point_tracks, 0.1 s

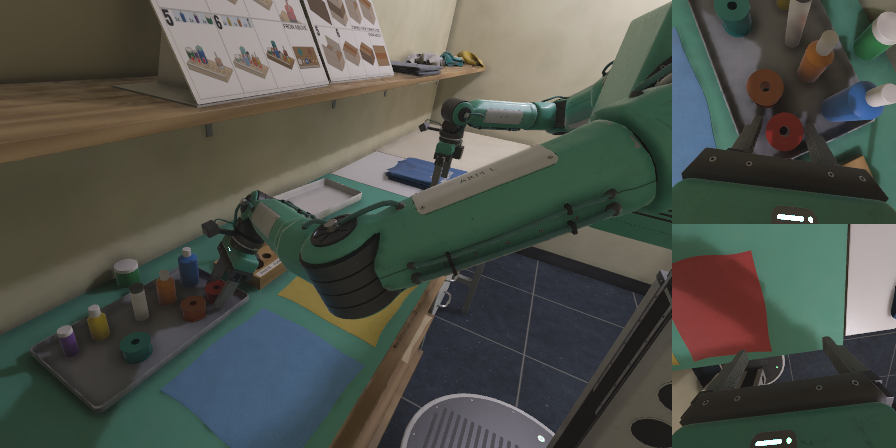R 328 -142 1138, -10 87 47, 49 -37 79, 110. L -259 147 780, -53 83 18, -47 -46 75, 63. Base. Camera 546, 10 -87 -48
0: (448.4, 140.5, 1.081)
1: (433.1, 183.7, 1.087)
2: (444.1, 172.5, 1.189)
10: (241.9, 245.7, 0.757)
11: (211.2, 279.9, 0.811)
12: (219.5, 303.1, 0.748)
base: (0.000, 0.000, 0.000)

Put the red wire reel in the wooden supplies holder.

10: (241.8, 245.7, 0.757)
11: (213.0, 285.2, 0.795)
12: (217.3, 297.1, 0.763)
